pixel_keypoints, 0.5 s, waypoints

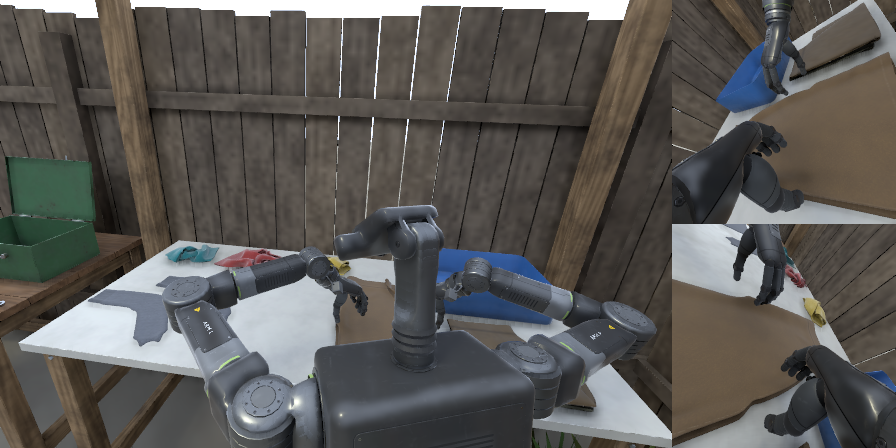R 268 283 930, -6 92 38, -72 -31 62, 67, tips 15 6 125, 21 87 126, 4 88 125, -13 88 122, -27 86 110. L 41 270 916, 0 93 37, -89 17 -42, 66, tips 15 -6 124, 21 -88 126, 4 -87 126, -13 -88 122, -27 -87 110. Base. Camera 641, 4 -94 -35

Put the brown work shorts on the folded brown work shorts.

R597596478600657484578635481t500501500i500500500m500500500r500500500l499504499 L498580528489636530510622530t500499500i500500500m500500500r500501500l499496499 B500500500
